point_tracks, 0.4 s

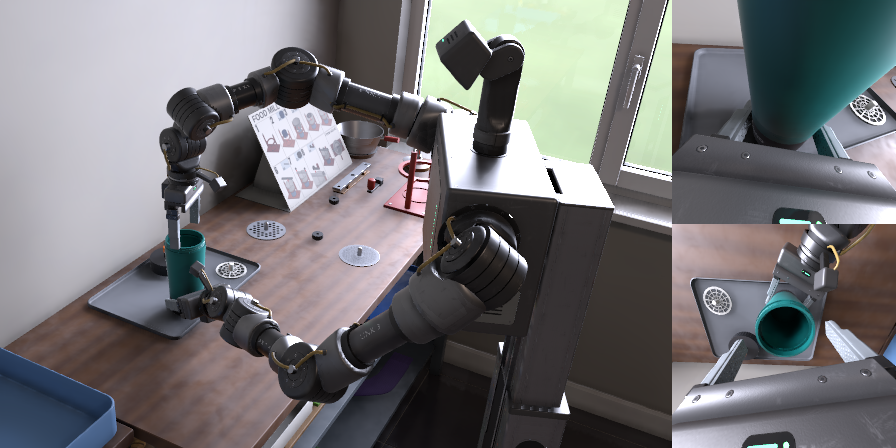R -330 14 1658, -7 88 47, -18 46 -87, 110. L -343 169 1742, -60 0 80, 77 -25 58, 75. Base. Camera 1034, 7 -88 -48
0: (182.9, 179.5, 1.601)
1: (194.3, 215.9, 1.714)
2: (173.1, 243.4, 1.601)
10: (209.9, 301.1, 1.646)
11: (203.6, 290.4, 1.769)
12: (166.8, 303.2, 1.714)
base: (0.000, 0.000, 0.000)

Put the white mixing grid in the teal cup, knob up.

0: (204.1, 160.5, 1.618)
1: (193.9, 195.3, 1.728)
2: (203.8, 224.5, 1.623)
10: (209.9, 301.2, 1.646)
11: (201.8, 291.3, 1.767)
12: (168.9, 302.8, 1.718)
